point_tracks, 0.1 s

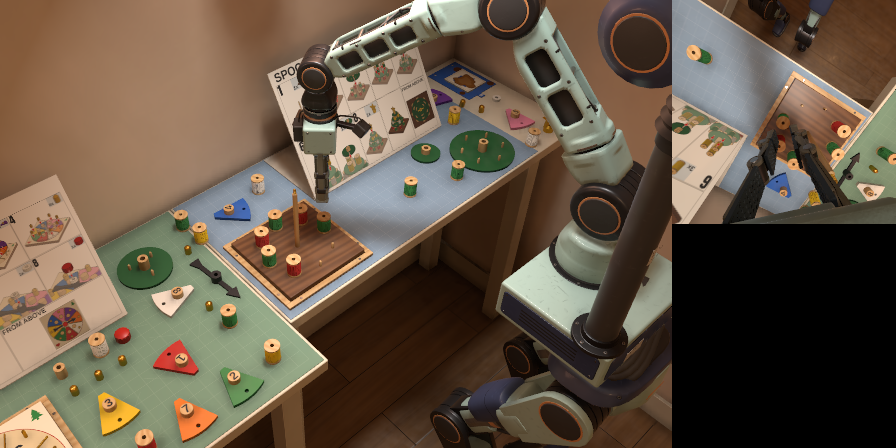R -27 -73 1481, 1 72 70, -4 70 -72, 23. Base. Camera 1125, 0 -71 -70
0: (320.0, 139.9, 1.398)
1: (322.0, 180.1, 1.497)
2: (320.9, 194.1, 1.466)
base: (0.000, 0.000, 0.000)

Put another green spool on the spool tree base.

0: (320.5, 139.9, 1.398)
1: (322.2, 180.0, 1.497)
2: (321.2, 194.1, 1.466)
